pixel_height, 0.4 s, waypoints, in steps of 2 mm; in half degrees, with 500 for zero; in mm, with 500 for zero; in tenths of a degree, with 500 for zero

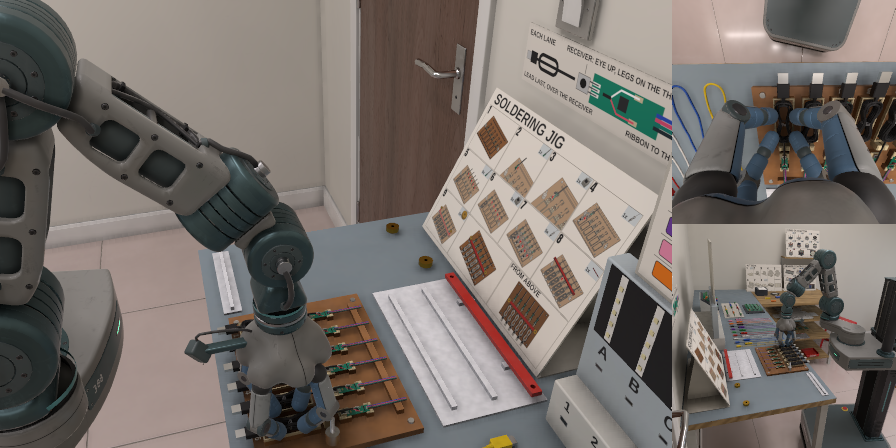R -70 616 525, 0 100 0, 50 0 87, 29, tips 0 -24 157, 23 0 156, 0 23 157, -23 0 157. Base. Camera 1459, -1 53 85, 100 2 0

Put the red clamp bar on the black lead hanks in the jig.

R288411423500499500505t500498501i503500501m500504501r496500501 B500500500
